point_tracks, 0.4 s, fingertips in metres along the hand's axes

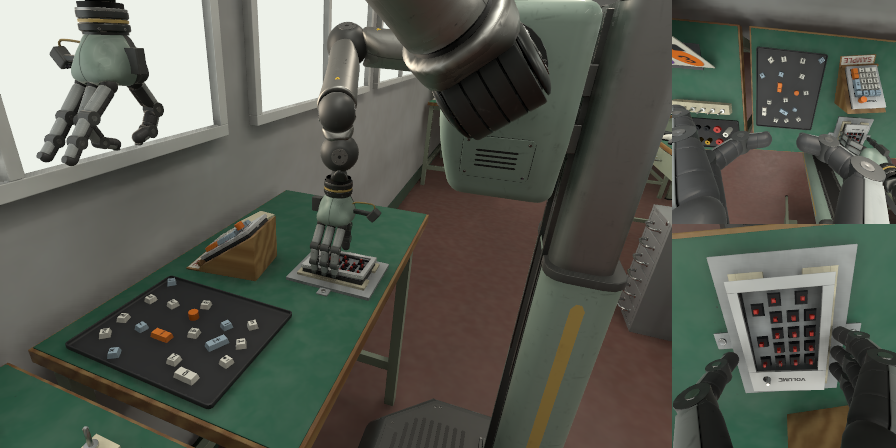R 0 70 905, -3 91 41, -38 37 -85, 106, tips 0 -62 145, 23 61 146, 0 61 146, -23 61 146. L -299 -111 580, -2 91 41, 38 -38 85, 25, tips 0 22 129, 23 -101 131, 0 -20 130, -23 -103 129. Base. Camera 479, 3 -91 -41
0: (336.8, 204.3, 0.856)
1: (345.1, 242.9, 0.958)
2: (323.7, 267.2, 0.852)
3 thumb: (0.000, -0.062, 0.145)
4 index: (0.023, 0.061, 0.146)
5 middle: (0.000, 0.061, 0.146)
6 ring: (-0.023, 0.061, 0.146)
10: (109.5, 55.1, 0.531)
11: (139.0, 142.4, 0.599)
12: (113.7, 149.0, 0.561)
13 thumb: (0.000, 0.022, 0.129)
14 index: (0.023, -0.101, 0.131)
15 middle: (0.000, -0.020, 0.130)
16 ring: (-0.023, -0.103, 0.129)
base: (0.000, 0.000, 0.000)

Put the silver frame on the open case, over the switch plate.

0: (337.3, 206.3, 0.860)
1: (345.4, 244.7, 0.962)
2: (324.3, 268.9, 0.855)
4 index: (0.023, 0.062, 0.146)
10: (109.7, 55.0, 0.531)
11: (139.0, 142.4, 0.599)
12: (113.9, 148.9, 0.562)
14 index: (0.023, -0.103, 0.129)
15 middle: (0.000, -0.020, 0.131)
